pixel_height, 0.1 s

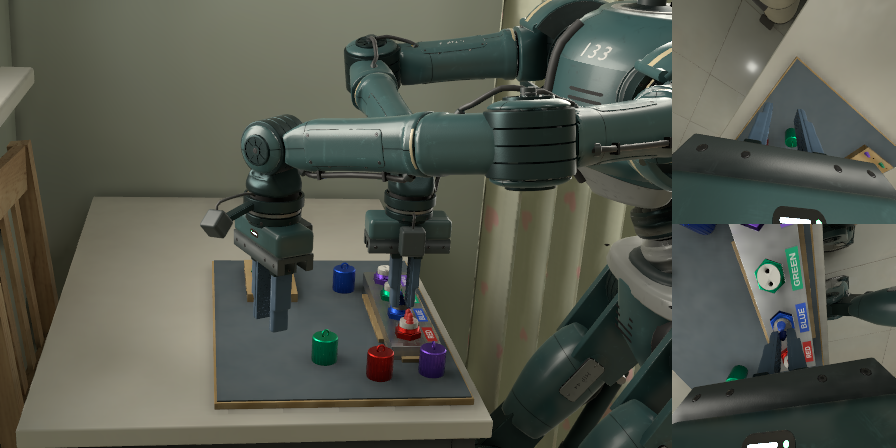R 120 558 1287, 0 100 0, 99 0 12, 10. L -53 506 1097, 0 100 0, -52 0 85, 31. Base. Camera 622, 2 33 94, 100 -5 0

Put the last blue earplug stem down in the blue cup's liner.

R402297063500500500497 L269313116
